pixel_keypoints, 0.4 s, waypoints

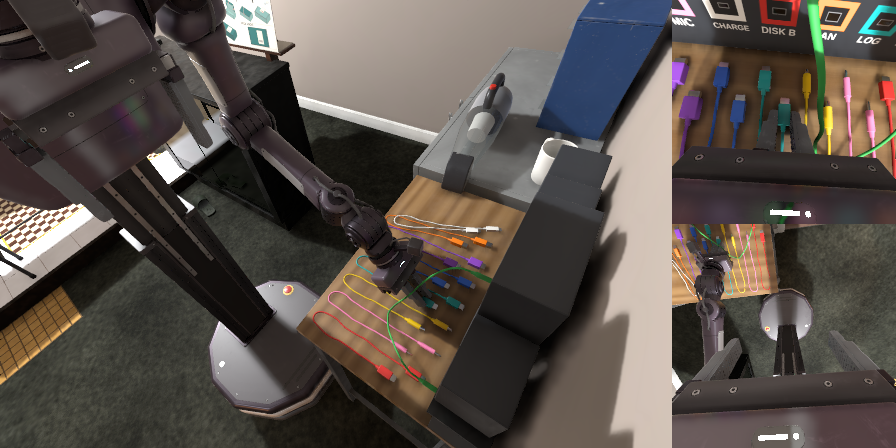R -184 -56 317, 15 62 77, -61 67 -42, 110. L 188 160 690, 62 73 28, -60 68 -43, 15. Base. Camera 676, -16 -62 -77

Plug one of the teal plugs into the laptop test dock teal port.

R217225501 L508507540538571540543558535 B500500500
